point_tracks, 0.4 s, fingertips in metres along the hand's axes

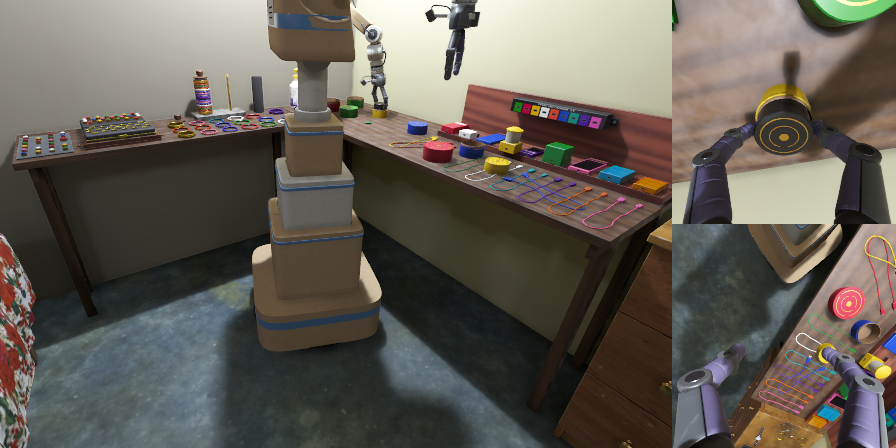R 298 -390 938, -2 87 49, 45 -43 78, 89, tips 0 -53 146, 0 53 146. L 214 -569 1753, 17 82 55, -38 -46 80, 63, tips 0 40 146, 0 -40 147. Base. Camera 1142, 3 -87 -49
0: (460.5, 16.9, 0.879)
1: (446.9, 72.9, 0.895)
2: (455.6, 68.5, 0.980)
3 thumb: (0.000, -0.053, 0.146)
4 index: (0.000, 0.053, 0.146)
10: (377.0, 78.2, 1.687)
11: (375.6, 102.4, 1.786)
12: (383.9, 105.9, 1.719)
13 thumb: (0.000, 0.040, 0.146)
14 index: (0.000, -0.040, 0.147)
base: (0.000, 0.000, 0.000)

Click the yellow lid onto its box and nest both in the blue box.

0: (460.5, 16.8, 0.879)
1: (446.9, 72.9, 0.895)
2: (455.7, 68.5, 0.981)
10: (377.3, 74.3, 1.677)
11: (374.7, 98.5, 1.785)
12: (385.4, 102.8, 1.701)
13 thumb: (0.000, 0.051, 0.146)
14 index: (0.000, -0.051, 0.147)
